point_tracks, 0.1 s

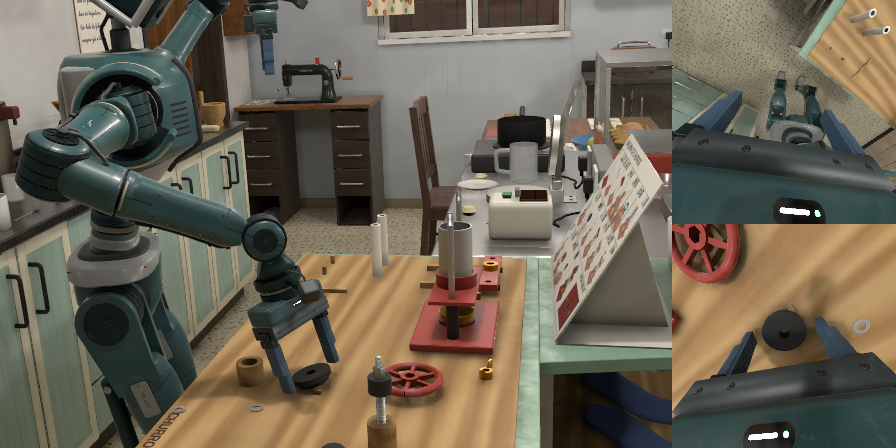R -38 212 1202, 31 93 20, -66 36 -66, 82. L -148 -342 1794, 6 96 27, 13 26 -96, 110. Base. Camera 1442, -6 -96 -27
0: (282.4, 293.3, 1.178)
1: (332.0, 352.1, 1.236)
2: (284.2, 385.5, 1.168)
10: (262.8, 9.3, 1.762)
11: (268.8, 68.4, 1.732)
12: (265.9, 63.8, 1.856)
base: (0.000, 0.000, 0.000)

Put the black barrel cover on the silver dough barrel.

0: (282.4, 293.3, 1.178)
1: (324.2, 357.6, 1.224)
2: (292.8, 379.5, 1.180)
10: (263.0, 9.4, 1.762)
11: (268.9, 68.5, 1.732)
12: (266.1, 64.0, 1.856)
